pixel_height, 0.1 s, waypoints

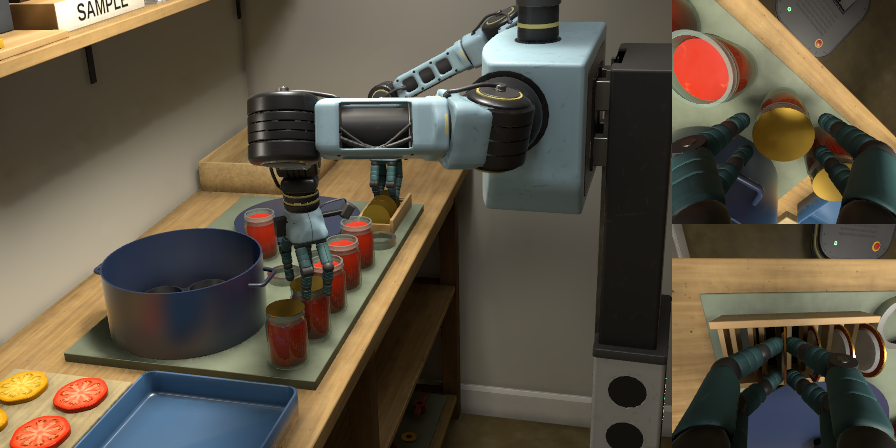R 71 707 1947, -3 99 -10, -30 -10 -95, 0, tips 19 -8 131, 19 7 131, -19 7 131, -19 -8 131. L -88 656 1405, 0 100 0, 38 0 -93, 65, tips 19 41 131, 19 -41 131, -19 -40 131, -19 40 131. Base. Camera 777, -2 37 93, 100 6 0

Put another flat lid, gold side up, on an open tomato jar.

R386193072t500508496i500487493m500487493r500512494 L307278123501500499501t500501500i500499500m500500500r500501500
